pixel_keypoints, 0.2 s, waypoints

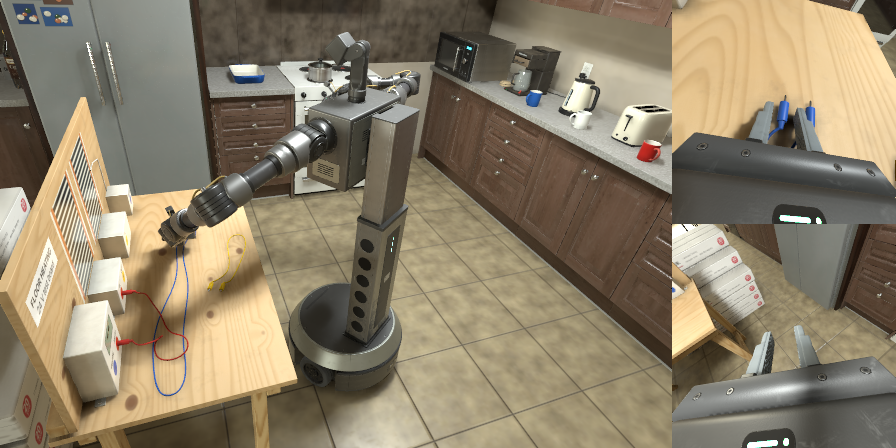R -122 -557 2095, -87 32 39, 17 -54 82, 30. L -582 36 1605, -20 3 98, 98 -7 20, 30. Base. Camera 976, 6 -83 -56

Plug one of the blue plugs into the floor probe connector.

R495316500 L342512500350512498345513502 B500500500
